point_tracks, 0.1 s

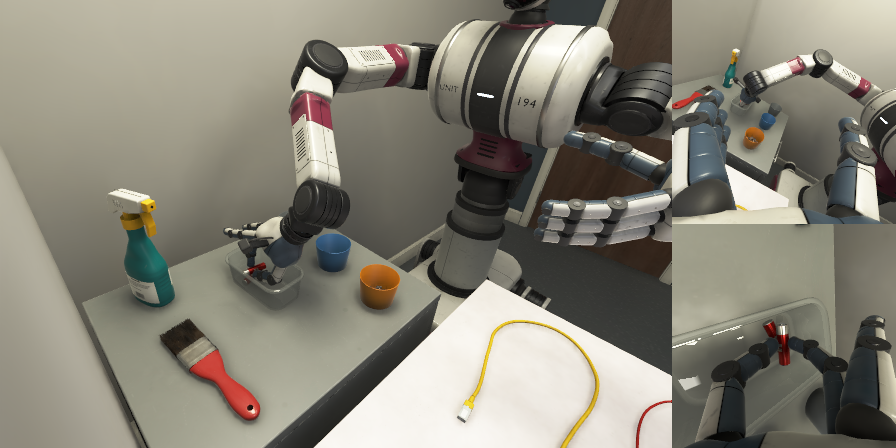R -165 88 697, -61 51 61, -48 -85 23, 10, tips 0 -15 145, 23 91 139, 0 12 147, -23 90 138. L 278 -55 409, -83 -26 50, 50 -73 46, 126, tips 0 76 145, 23 -74 147, 0 -74 147, -23 -74 147. Camera 480, 6 -85 -52
0: (284.6, 237.8, 0.623)
1: (257.5, 272.5, 0.693)
2: (251.3, 259.9, 0.700)
3: (0.000, -0.015, 0.145)
4: (0.023, 0.091, 0.139)
5: (0.000, 0.012, 0.147)
6: (-0.023, 0.090, 0.138)
10: (702.7, 199.1, 0.349)
11: (576.9, 139.8, 0.443)
12: (553.6, 221.3, 0.375)
13: (0.000, 0.076, 0.145)
14: (0.023, -0.074, 0.147)
15: (0.000, -0.074, 0.147)
16: (-0.023, -0.074, 0.147)

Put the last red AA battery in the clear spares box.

0: (284.4, 238.0, 0.624)
1: (257.4, 272.6, 0.694)
2: (251.2, 260.0, 0.700)
3: (0.000, -0.017, 0.145)
4: (0.023, 0.092, 0.139)
6: (-0.023, 0.091, 0.138)
10: (702.7, 199.0, 0.349)
11: (576.8, 139.7, 0.443)
12: (553.5, 221.2, 0.375)
